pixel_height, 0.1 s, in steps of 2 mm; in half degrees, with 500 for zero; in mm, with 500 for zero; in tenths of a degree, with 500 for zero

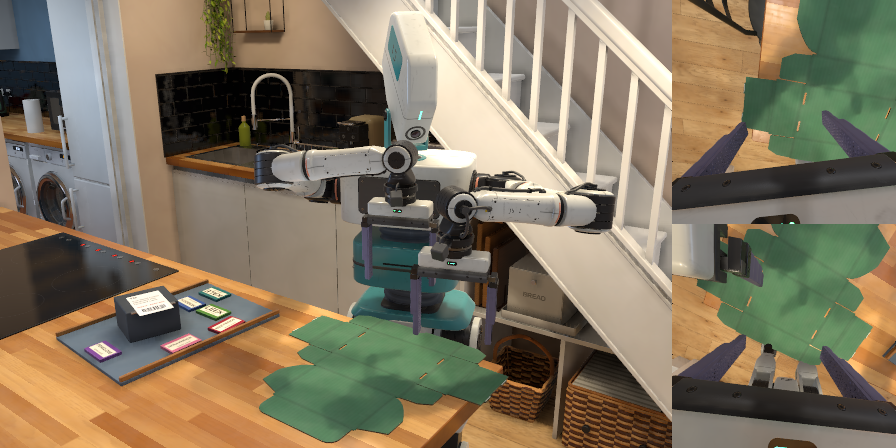R 124 519 1268, 0 100 0, -94 0 34, 128. L 213 580 1124, 0 100 0, -94 0 34, 128. Base. Camera 1608, -1 30 95, 100 2 0

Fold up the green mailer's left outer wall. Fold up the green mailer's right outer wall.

R383286530500500500460 L450337508500500500460 B500500500
